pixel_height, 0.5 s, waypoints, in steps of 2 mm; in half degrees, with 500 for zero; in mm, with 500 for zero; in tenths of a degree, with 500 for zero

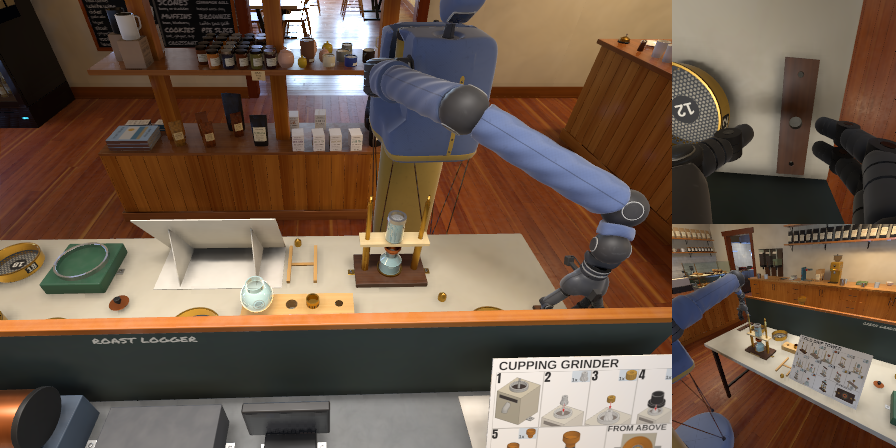R 647 859 618, 0 100 1, 100 0 6, 69, tips 0 -47 177, 15 45 178, -15 45 178. Base. Camera 1763, 1 65 76, 100 -1 0

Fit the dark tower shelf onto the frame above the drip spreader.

R569320444498500500501t500500500i500501500m500500500 B500500500
